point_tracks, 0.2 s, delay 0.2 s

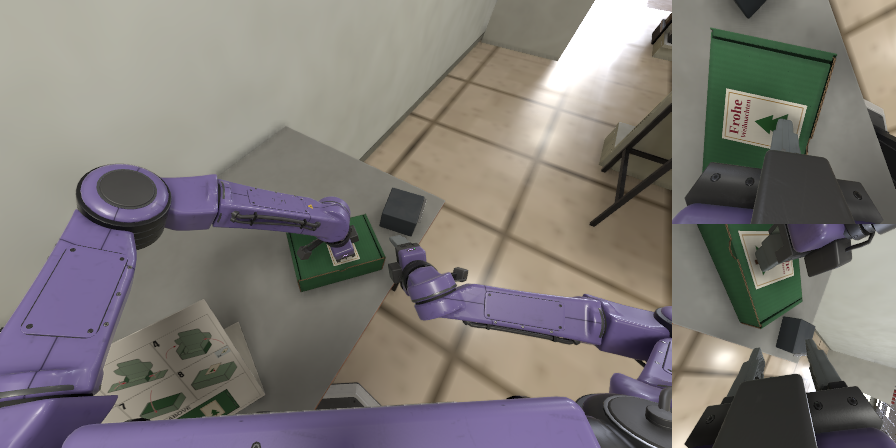R 151 71 671, -9 -25 96, -19 -95 -26, 60. L 22 78 754, 16 42 89, 32 84 -45, 0. Base. Head -3 54. Camera 750, 0 -58 -81
0: (415.2, 272.9, 0.555)
1: (399.2, 266.8, 0.681)
2: (395.0, 236.6, 0.660)
10: (336.4, 234.6, 0.647)
11: (344.4, 254.6, 0.750)
12: (342.0, 248.1, 0.759)
base: (0.000, 0.000, 0.000)
head: (-0.050, 0.949)

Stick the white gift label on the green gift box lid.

0: (414.7, 272.7, 0.556)
1: (398.9, 266.7, 0.682)
2: (394.7, 236.5, 0.661)
10: (327.0, 227.1, 0.616)
11: (336.8, 249.1, 0.718)
12: (334.4, 242.4, 0.727)
head: (-0.047, 0.949)
